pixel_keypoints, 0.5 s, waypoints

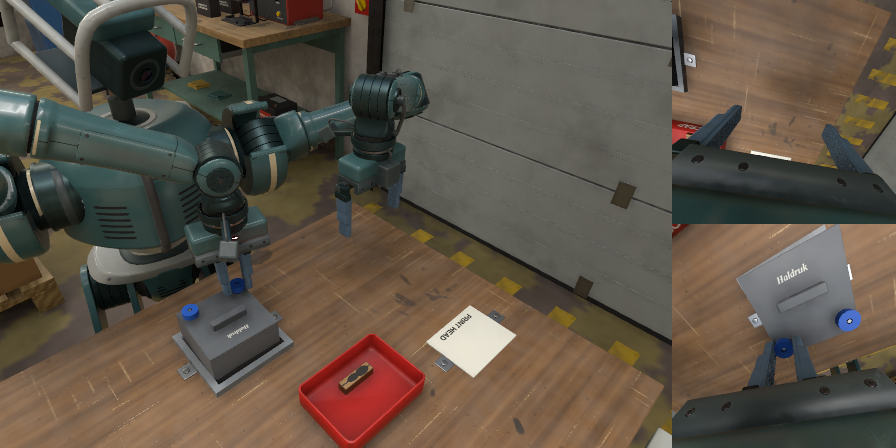R -158 94 729, 1 81 59, -88 29 -38, 23. L 59 -17 790, 1 80 59, 73 -41 55, 110. Base. Camera 586, 0 -81 -59

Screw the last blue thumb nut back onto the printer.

R390497500409594478393581523 L537392500558463501506508500 B501500500
